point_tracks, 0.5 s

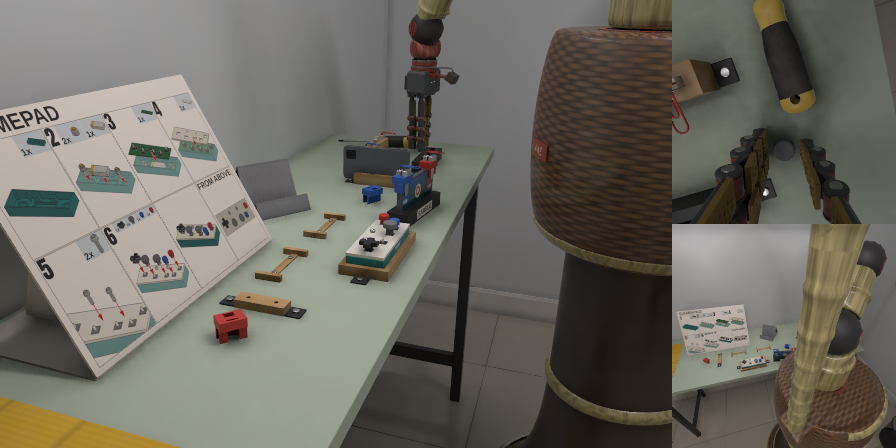R 221 -218 1591, 0 94 35, 58 -28 76, 32. Base. Camera 382, 0 -94 -35
0: (422.1, 92.5, 1.549)
1: (415.1, 141.0, 1.571)
2: (424.5, 137.4, 1.611)
base: (0.000, 0.000, 0.000)

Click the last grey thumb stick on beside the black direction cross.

0: (422.1, 92.4, 1.549)
1: (417.9, 139.8, 1.583)
2: (421.6, 138.4, 1.599)
